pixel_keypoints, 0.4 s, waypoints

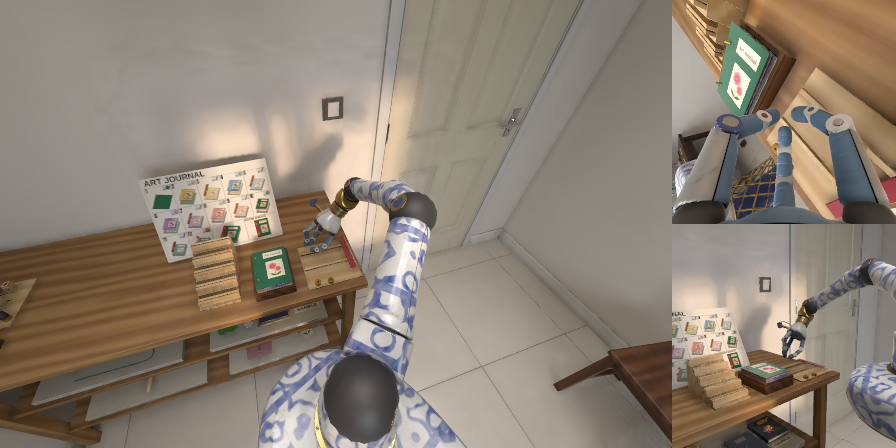R -90 71 931, -61 73 32, 72 33 61, 17, tips 0 -14 145, 15 9 147, -15 10 147. Base. Camera 1601, 0 -72 -70

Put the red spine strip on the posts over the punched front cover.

R508489489494528529506527523t500497501i500500500m500500500 B500500500
